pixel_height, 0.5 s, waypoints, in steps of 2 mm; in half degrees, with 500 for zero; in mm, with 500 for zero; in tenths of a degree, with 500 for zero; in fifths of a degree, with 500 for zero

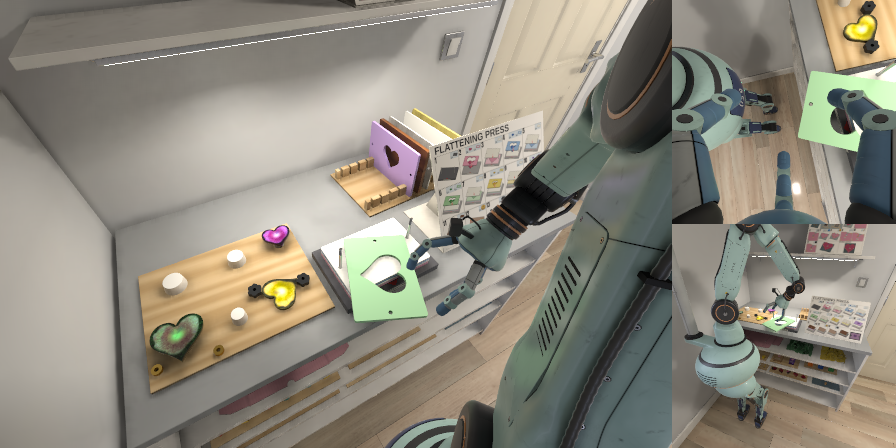R 187 499 316, -58 77 -28, 12 42 90, 104, tips 0 -60 147, 52 30 147, -52 30 147. Base. Head -27 46. Camera 1561, 0 72 69, 100 0 0

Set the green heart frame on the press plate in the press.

R396290506541443463501t500500500i500500500m500500500 E500501
